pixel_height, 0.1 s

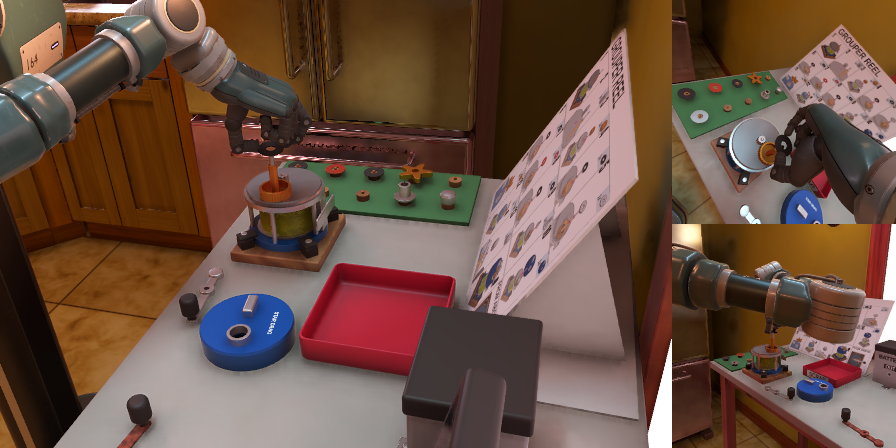R -110 393 836, -2 100 9, 98 0 22, 17, tips 17 24 107, 18 68 108, 6 44 65, -10 41 58, -22 41 53. Base. Camera 554, -3 52 85, 100 6 0

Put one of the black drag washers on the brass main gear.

R271153159500500500485t500502499i501495498m500500500r500500500l501500501 B500500500
